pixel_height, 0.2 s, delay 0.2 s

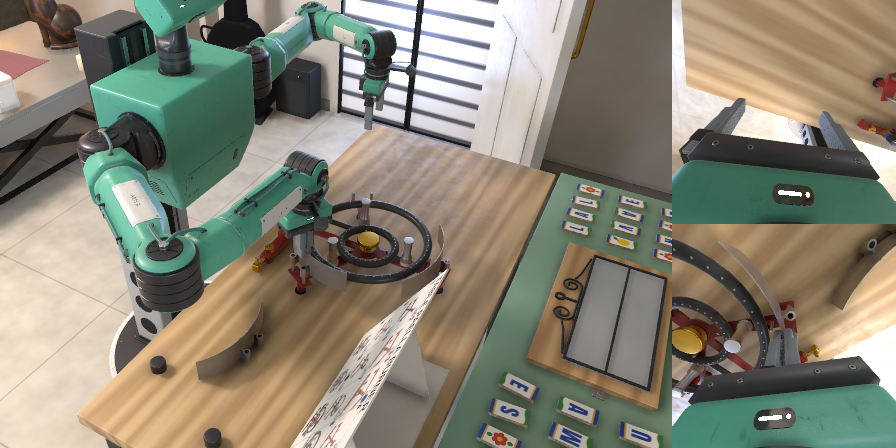R -44 886 1024, -2 100 0, -84 -2 -55, 3. L 132 834 1555, 0 100 0, -31 0 -95, 110. Base. Camera 1006, 2 62 78, 100 -3 0

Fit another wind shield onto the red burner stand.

R303253111500500500497 B500500500
